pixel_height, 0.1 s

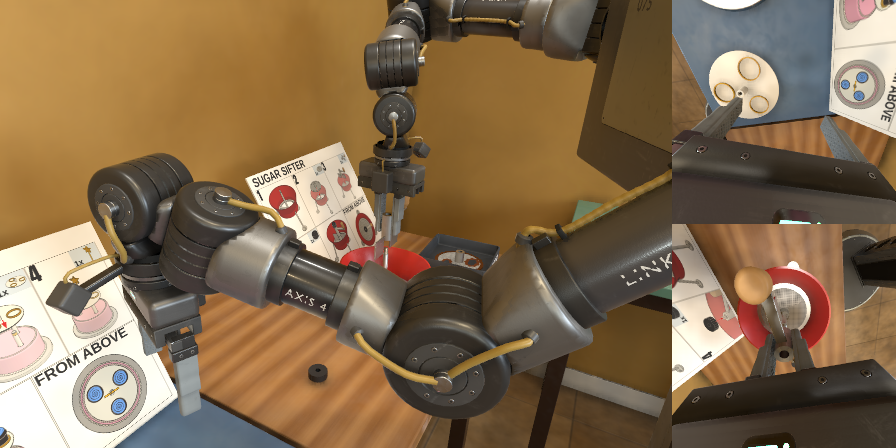R 105 322 789, 0 100 0, 84 0 -55, 22. L -180 352 416, 0 100 0, -61 0 79, 110. Base. Camera 528, 1 38 93, 100 -2 0

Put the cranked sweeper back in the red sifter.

R387232192500500500478 L169368177
